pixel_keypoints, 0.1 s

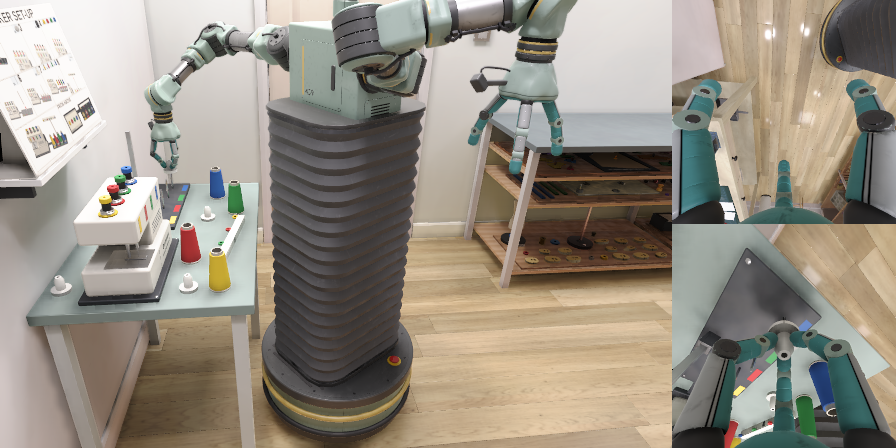R -576 -209 1649, -3 89 46, 95 -11 28, 16, tips 0 -16 146, 15 8 147, -13 8 146. L 309 -128 824, -3 89 46, -67 -36 65, 142, tips 0 82 147, 71 -41 147, -71 -41 147. Base. Camera 698, 3 -89 -46

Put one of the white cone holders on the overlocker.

R329360501330411503337411500t500510495i486491492m512493493 L692283500 B500500500
